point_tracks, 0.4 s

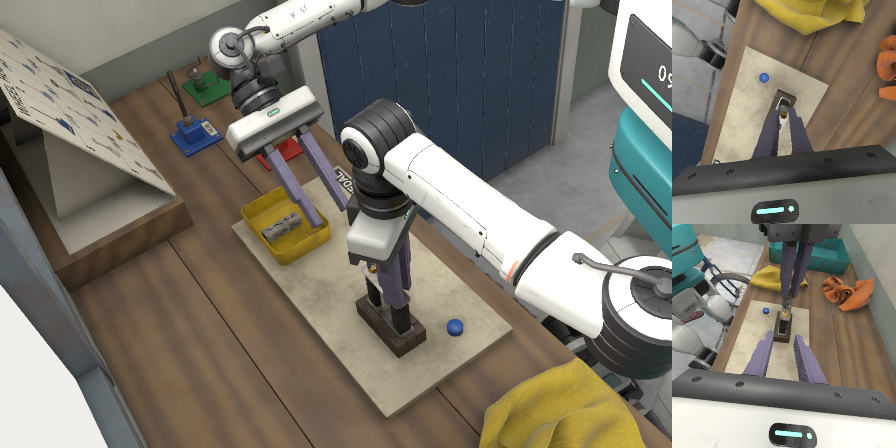R -11 -19 1004, 53 85 -3, -81 50 -30, 36. L 78 83 925, 14 66 74, -40 72 -57, 17. Camera 876, -14 -67 -73
0: (281.6, 136.2, 1.008)
1: (343.5, 199.4, 1.013)
2: (310.5, 219.2, 0.996)
10: (388.6, 225.7, 0.837)
11: (391.1, 298.9, 0.915)
12: (401.4, 276.7, 0.936)

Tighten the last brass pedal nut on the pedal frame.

0: (281.6, 136.2, 1.008)
1: (343.5, 199.4, 1.013)
2: (310.4, 219.2, 0.996)
10: (387.8, 223.6, 0.836)
11: (400.2, 297.0, 0.911)
12: (391.0, 275.3, 0.936)
